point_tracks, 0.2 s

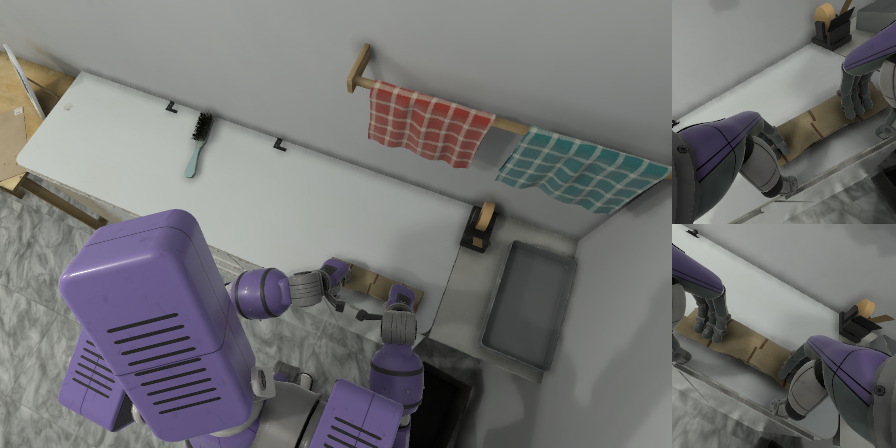R 140 219 1129, -11 45 89, 41 -79 45, 33, tips 15 23 124, 21 70 126, 4 71 125, -12 71 122. L 14 171 1157, 13 54 83, -41 79 -45, 34, tips 15 -22 124, 21 -71 126, 4 -71 125, -13 -71 122. Base. Camera 1965, -8 -36 -93
0: (399.4, 292.3, 1.022)
1: (384.6, 315.2, 1.117)
2: (391.7, 297.6, 1.140)
3: (0.015, 0.023, 0.124)
4: (0.021, 0.070, 0.126)
5: (0.004, 0.071, 0.125)
6: (-0.012, 0.071, 0.122)
10: (334.2, 266.1, 1.057)
11: (336.2, 295.3, 1.145)
12: (344.2, 278.2, 1.169)
13: (0.015, -0.022, 0.124)
14: (0.021, -0.071, 0.126)
15: (0.004, -0.071, 0.125)
16: (-0.013, -0.071, 0.122)
base: (0.000, 0.000, 0.000)

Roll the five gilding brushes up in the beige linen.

0: (399.3, 292.9, 1.023)
1: (384.4, 316.2, 1.117)
2: (391.7, 298.1, 1.142)
3: (0.015, 0.022, 0.125)
4: (0.021, 0.071, 0.126)
5: (0.004, 0.073, 0.126)
10: (334.0, 266.5, 1.059)
11: (335.9, 295.8, 1.146)
12: (344.0, 278.6, 1.170)
15: (0.005, -0.073, 0.126)
